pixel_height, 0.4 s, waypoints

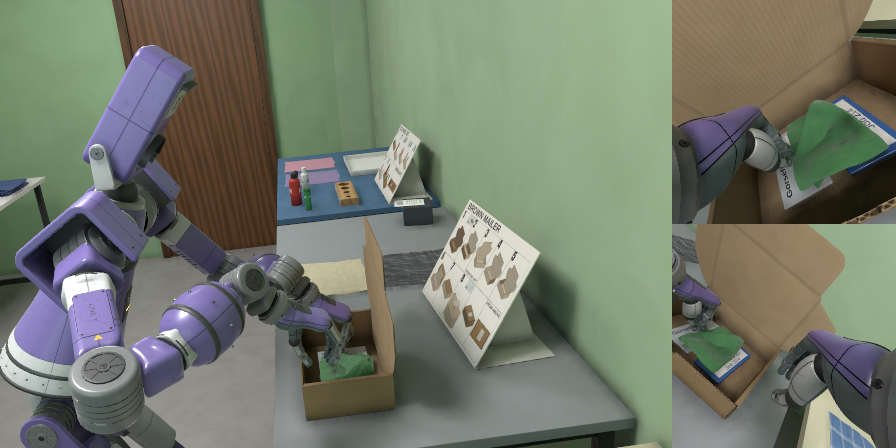R -92 616 1010, 8 100 3, 96 -9 27, 24, tips 15 27 124, 21 67 126, 4 66 125, -12 67 122. L -61 735 1243, 0 100 0, -100 0 -9, 0, tips 13 -44 124, 21 -50 126, 3 -48 126, -13 -47 122. Base. Camera 779, -3 33 95, 100 9 0

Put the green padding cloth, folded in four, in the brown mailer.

R317356163500500500501t500500500i500500500m500500500r500500500 L341343051500500494500t506470484i498521490m501509495r500500500 B500500500
